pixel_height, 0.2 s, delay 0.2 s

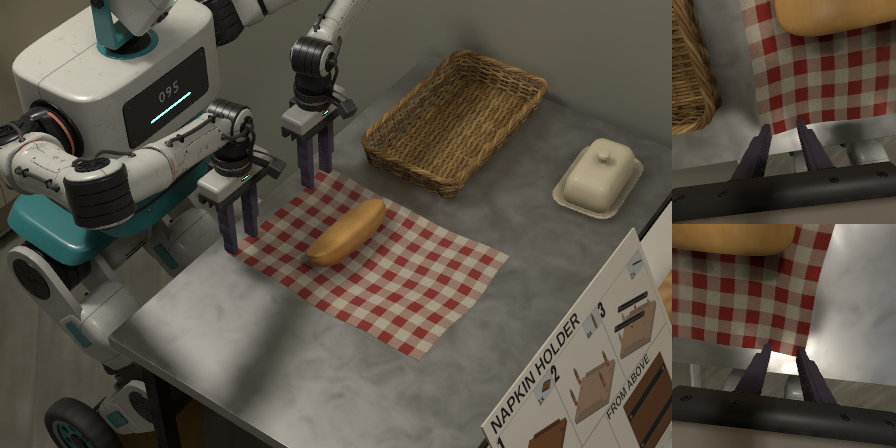R -184 1342 1369, 0 100 0, -61 0 -79, 41. L -55 1342 1537, 0 100 0, -61 0 -79, 42. Base. Camera 1355, -1 69 72, 100 1 0

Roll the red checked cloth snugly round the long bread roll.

R241238009500501500492 L315174009500501501490 B500500500
